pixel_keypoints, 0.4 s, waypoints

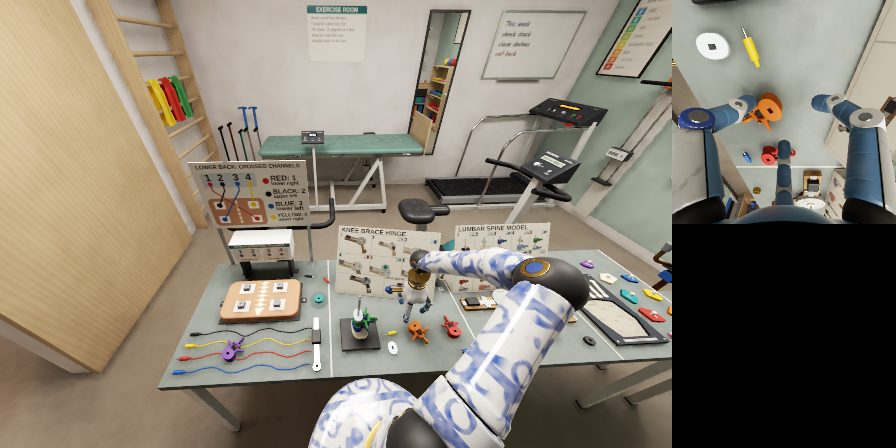R 277 322 838, 4 82 57, 53 -50 69, 71, tips 0 -44 146, 38 22 146, -38 22 146. Base. Camera 852, 0 -79 -61

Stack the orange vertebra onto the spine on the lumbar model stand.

R581598501573646494579618498t500500500i500500500m500500500 B500500500
